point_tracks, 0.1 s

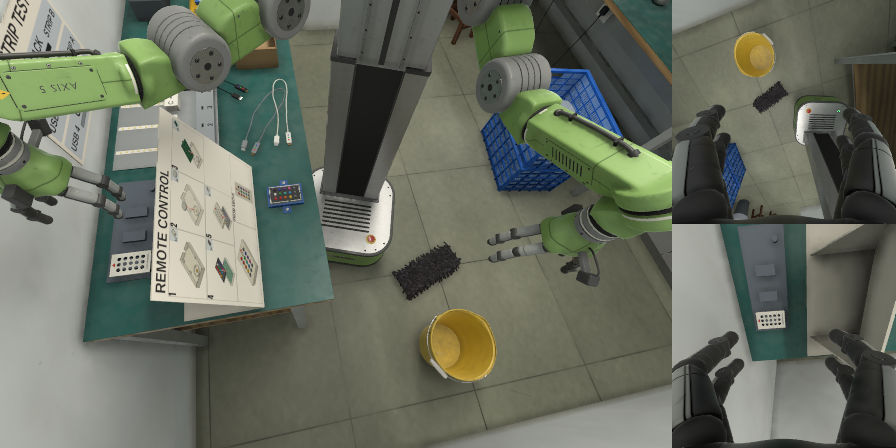R -458 -31 555, -7 39 92, 99 -8 11, 101, tips 18 -59 147, 18 58 147, -18 58 147, -18 -58 147. L 396 63 625, -8 39 92, -99 -15 -2, 126, tips 18 74 147, 18 -74 147, -18 -74 147, -18 74 147. Base. Camera 1584, 8 -40 -92
0: (24.8, 169.1, 0.445)
1: (44.9, 208.4, 0.548)
2: (117.4, 203.4, 0.561)
3: (0.018, -0.059, 0.147)
4: (0.018, 0.058, 0.147)
5: (-0.018, 0.058, 0.147)
6: (-0.018, -0.058, 0.147)
10: (575.9, 232.5, 0.516)
11: (494.0, 248.6, 0.624)
12: (564.1, 259.5, 0.627)
13: (0.018, 0.074, 0.147)
14: (0.018, -0.074, 0.147)
15: (-0.018, -0.074, 0.147)
16: (-0.018, 0.074, 0.147)
base: (0.000, 0.000, 0.000)

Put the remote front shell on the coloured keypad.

0: (39.5, 173.4, 0.496)
1: (54.3, 208.6, 0.598)
2: (121.1, 204.5, 0.613)
4: (0.018, 0.059, 0.147)
5: (-0.018, 0.059, 0.147)
6: (-0.018, -0.059, 0.147)
10: (575.8, 232.5, 0.516)
11: (494.0, 248.6, 0.624)
12: (564.1, 259.5, 0.627)
